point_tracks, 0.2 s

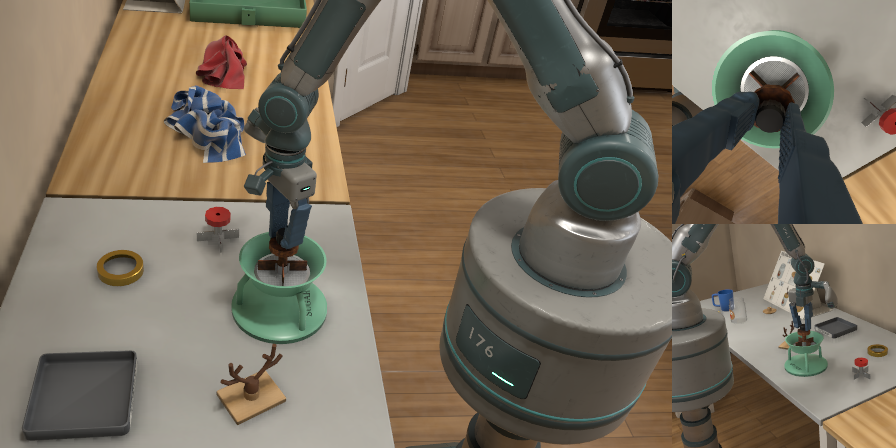R -95 11 1190, -10 78 61, -59 -55 60, 26. Base. Camera 920, 10 -79 -61
0: (283.1, 171.0, 1.117)
1: (286.5, 236.8, 1.177)
2: (271.8, 222.0, 1.204)
base: (0.000, 0.000, 0.000)

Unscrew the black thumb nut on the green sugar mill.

0: (281.1, 172.6, 1.113)
1: (282.2, 233.3, 1.183)
2: (272.1, 229.0, 1.190)
